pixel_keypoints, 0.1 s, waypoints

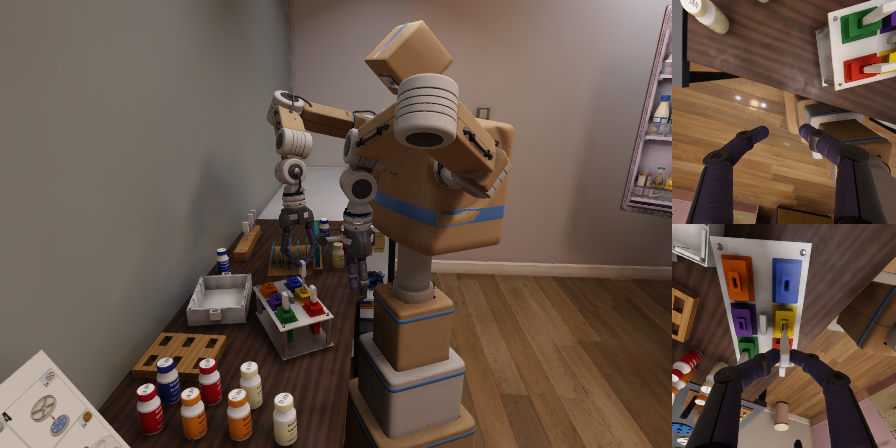R -89 98 1144, 11 98 16, 89 -17 41, 6, tips 0 -11 145, 0 11 146. L 45 142 946, 1 94 35, -24 -34 91, 34, tips 0 26 146, 0 -25 146. Base. Camera 683, -1 -94 -35

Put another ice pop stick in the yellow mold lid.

R460507511463575513469573509t500511495i500481491 L519520500516589497522605503t500500500i500501499 B500500500
